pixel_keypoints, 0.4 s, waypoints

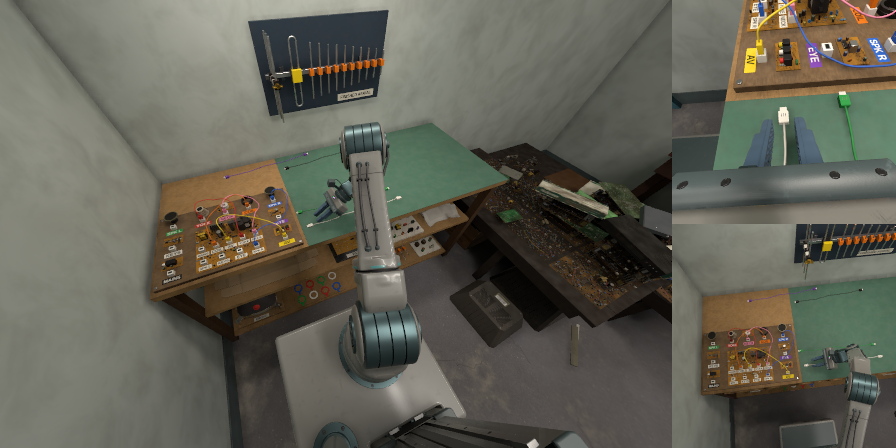R -72 -30 920, -73 61 29, -38 -73 57, 23. Base. Camera 745, 0 -62 -78

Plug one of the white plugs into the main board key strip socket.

R496469515477503515474492515
